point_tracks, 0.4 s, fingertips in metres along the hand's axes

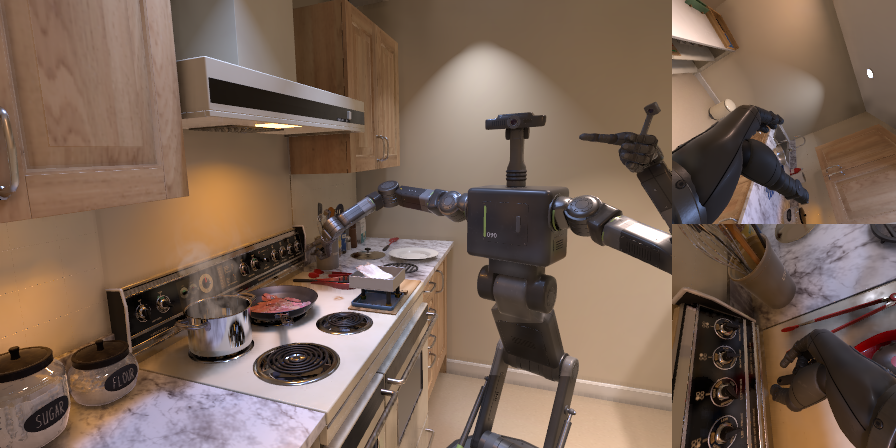R -116 126 1873, -83 43 37, 54 39 75, 16, tips 15 25 124, 15 69 125, 6 43 75, -9 40 66, -21 39 60. L 555 -174 854, -98 -11 -18, -15 -26 95, 96, tips 15 12 123, 21 -106 124, 4 -106 125, -13 -107 122, -28 -104 102. Base. Camera 567, -4 -99 -16
0: (331.1, 240.0, 1.829)
1: (306.9, 249.6, 1.860)
2: (311.5, 252.3, 1.887)
3 thumb: (0.015, 0.025, 0.124)
4 index: (0.015, 0.069, 0.125)
5 middle: (0.006, 0.043, 0.075)
6 ring: (-0.009, 0.040, 0.066)
7 little: (-0.021, 0.039, 0.060)
10: (654.3, 146.2, 0.876)
11: (585.0, 136.2, 0.909)
12: (628.7, 140.1, 0.798)
13 thumb: (0.015, 0.012, 0.123)
14 index: (0.021, -0.106, 0.124)
15 middle: (0.004, -0.106, 0.125)
16 ring: (-0.013, -0.107, 0.122)
17 little: (-0.028, -0.104, 0.102)
base: (0.000, 0.000, 0.000)

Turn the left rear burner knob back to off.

0: (320.2, 247.1, 1.827)
1: (294.9, 250.0, 1.864)
2: (299.1, 254.5, 1.889)
3 thumb: (0.014, 0.024, 0.124)
4 index: (0.015, 0.070, 0.125)
10: (654.1, 146.3, 0.876)
11: (584.8, 136.3, 0.909)
12: (628.5, 140.1, 0.798)
